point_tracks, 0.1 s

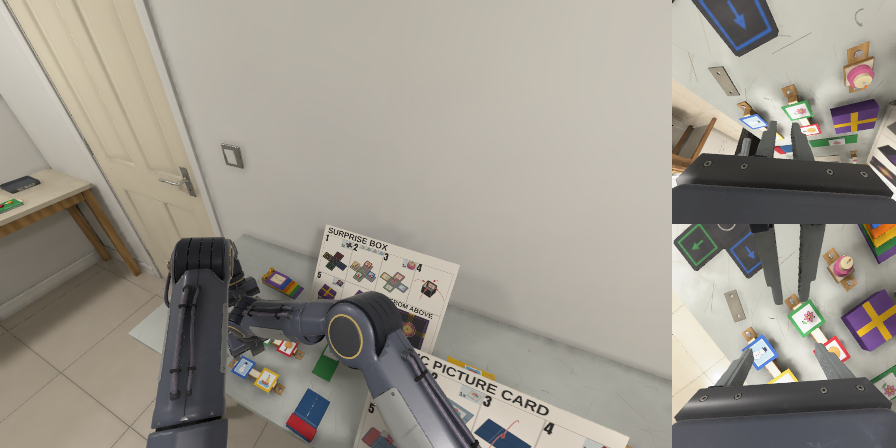R -228 346 773, -14 64 76, 84 -33 43, 88. L -260 293 829, 30 94 17, 82 -35 45, 20. Base. Camera 818, 0 -79 -61
0: (249.9, 331.3, 0.682)
1: (234.9, 356.2, 0.750)
2: (272.1, 336.0, 0.797)
10: (234.3, 284.1, 0.809)
11: (255.2, 316.6, 0.838)
12: (242.4, 323.3, 0.820)
base: (0.000, 0.000, 0.000)

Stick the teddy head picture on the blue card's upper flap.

0: (249.3, 331.7, 0.681)
1: (234.3, 356.6, 0.749)
2: (271.6, 336.3, 0.796)
10: (233.8, 284.3, 0.807)
11: (254.7, 316.8, 0.837)
12: (241.9, 323.6, 0.819)
base: (0.000, 0.000, 0.001)
